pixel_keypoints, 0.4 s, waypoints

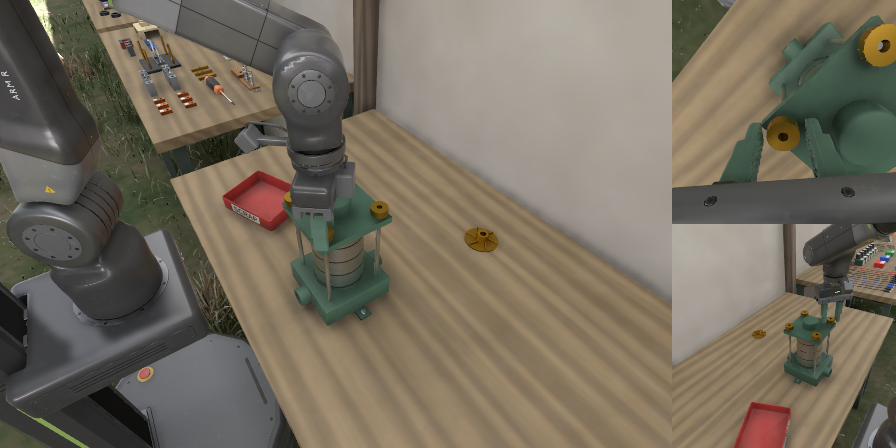R -18 10 545, 4 72 70, 15 -69 71, 37. Camera 604, -4 -72 -70

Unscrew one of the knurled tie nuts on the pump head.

R481407501476527508498492495
